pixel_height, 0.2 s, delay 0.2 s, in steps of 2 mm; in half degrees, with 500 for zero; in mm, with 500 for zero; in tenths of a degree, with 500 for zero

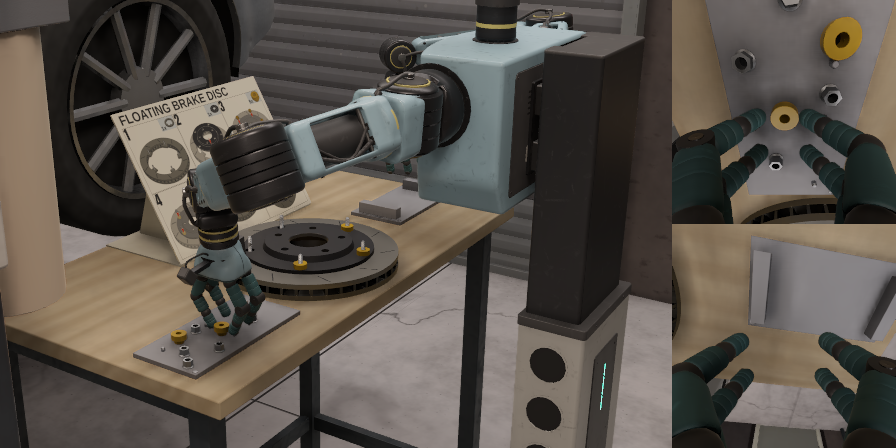R 144 577 1939, 9 99 -4, 40 0 92, 59, tips 19 -37 131, 19 38 131, -19 37 131, -19 -37 131. L -166 667 1388, 6 99 9, -83 0 56, 27, tips 19 20 131, 19 -23 131, -19 -23 131, -19 23 131. Base. Camera 1546, 0 35 94, 100 0 0

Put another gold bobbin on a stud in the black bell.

R405161484500500500499t500500500i500500500m500500500r500500500 L228317440500501501493t500497500i500505500m500505500r500496500 B500500500
